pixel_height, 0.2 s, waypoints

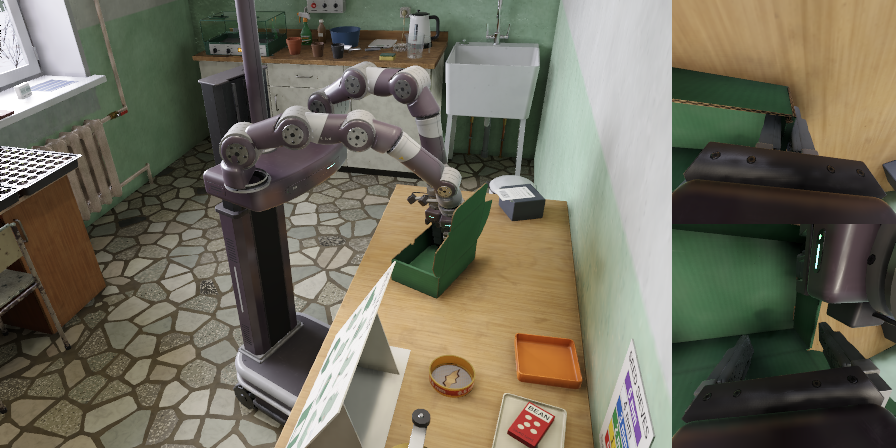R 316 855 1281, 23 95 21, 41 -29 87, 92. L 286 915 1376, 9 100 1, 62 -6 78, 14. Base. Camera 947, -3 52 85, 100 5 0

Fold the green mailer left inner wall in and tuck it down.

R457238092500499498500 L440237032501500500495
